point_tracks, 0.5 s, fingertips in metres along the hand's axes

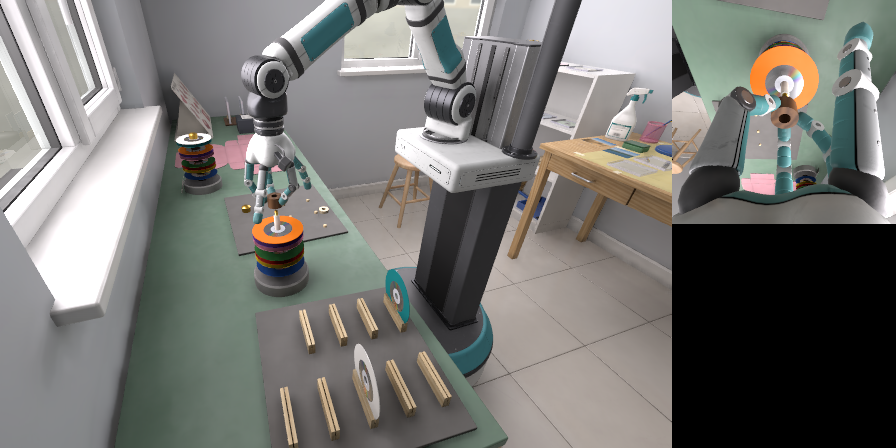R -138 -62 771, -2 84 54, -87 -28 41, 27, tips 0 -20 146, 95 -31 143, 13 18 146, -13 18 146, -89 -29 145. Base. Camera 606, 2 -84 -54
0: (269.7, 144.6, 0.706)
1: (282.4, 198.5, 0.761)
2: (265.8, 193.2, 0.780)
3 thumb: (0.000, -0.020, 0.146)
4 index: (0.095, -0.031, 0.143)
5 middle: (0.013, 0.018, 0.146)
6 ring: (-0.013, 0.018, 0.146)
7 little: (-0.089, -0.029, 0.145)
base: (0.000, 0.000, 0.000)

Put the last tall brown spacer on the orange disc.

0: (272.2, 161.8, 0.720)
1: (281.6, 212.6, 0.778)
2: (270.5, 208.7, 0.791)
3 thumb: (0.000, -0.011, 0.141)
4 index: (0.099, -0.032, 0.140)
5 middle: (0.006, 0.010, 0.141)
6 ring: (-0.006, 0.010, 0.141)
